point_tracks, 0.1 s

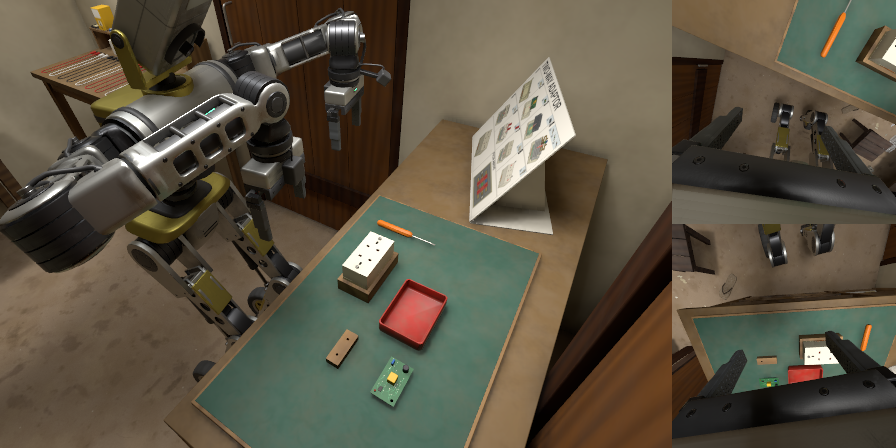R -92 -23 671, 5 73 68, 41 -64 65, 110. L 25 -217 902, 5 73 68, -41 64 -65, 110. Base. Camera 668, -5 -73 -68
0: (271.3, 151.8, 0.589)
1: (262.7, 234.4, 0.629)
2: (300.0, 188.8, 0.713)
10: (343.7, 81.2, 0.820)
11: (334.3, 145.0, 0.859)
12: (355.9, 118.5, 0.944)
base: (0.000, 0.000, 0.000)

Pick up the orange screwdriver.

0: (272.0, 152.3, 0.589)
1: (263.3, 234.9, 0.628)
2: (300.5, 189.2, 0.713)
10: (344.4, 81.6, 0.820)
11: (334.8, 145.3, 0.859)
12: (356.4, 118.8, 0.944)
base: (0.044, 0.000, 0.002)
